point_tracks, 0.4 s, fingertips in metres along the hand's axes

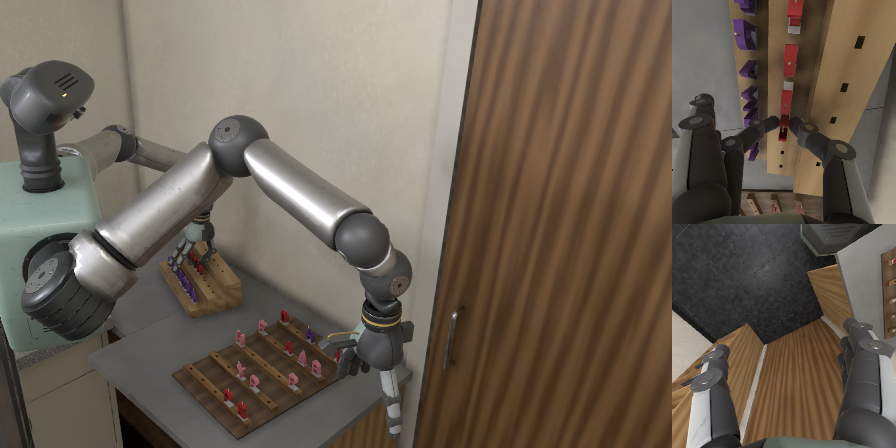R 60 279 1021, -5 89 45, -40 -44 81, 126, tips 0 -75 145, 23 74 147, 0 74 147, -23 74 147. L -439 122 2011, -12 91 40, 85 -11 51, 9, tips 0 14 145, 23 -83 143, 0 -13 147, -23 -84 143. Base. Camera 2006, 5 -89 -45
0: (378.2, 335.1, 0.967)
1: (393.1, 426.2, 0.962)
2: (353.0, 366.9, 1.080)
3 thumb: (0.000, -0.075, 0.145)
4 index: (0.023, 0.074, 0.147)
5 middle: (0.000, 0.074, 0.147)
6 ring: (-0.023, 0.074, 0.147)
10: (199.0, 227.3, 1.962)
11: (202.1, 260.6, 2.018)
12: (193.2, 261.9, 2.003)
13 thumb: (0.000, 0.014, 0.145)
14 index: (0.023, -0.083, 0.143)
15 middle: (0.000, -0.013, 0.147)
16 ring: (-0.023, -0.084, 0.143)
base: (0.000, 0.000, 0.000)

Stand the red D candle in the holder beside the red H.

0: (378.2, 335.0, 0.966)
1: (393.0, 426.1, 0.962)
2: (352.9, 366.8, 1.080)
10: (199.0, 226.7, 1.961)
11: (203.3, 259.9, 2.019)
12: (192.0, 261.6, 2.000)
13 thumb: (0.000, 0.018, 0.145)
14 index: (0.023, -0.097, 0.134)
15 middle: (0.000, -0.017, 0.147)
16 ring: (-0.023, -0.097, 0.134)
